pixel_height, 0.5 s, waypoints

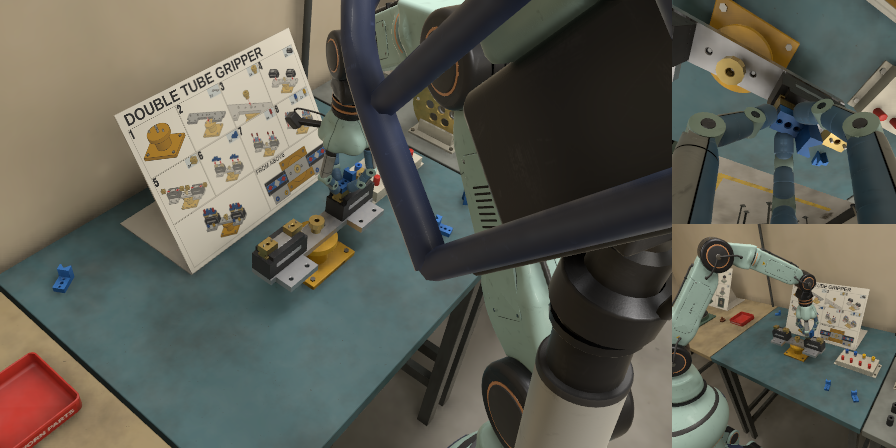R 71 745 891, 0 100 -1, 64 0 77, 18, tips 0 -15 145, 16 9 146, -15 9 146. Base. Camera 889, 6 69 72, 100 -8 0

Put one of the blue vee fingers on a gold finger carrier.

R340182144500500500507t500496501i504502500m496502500 B500500500
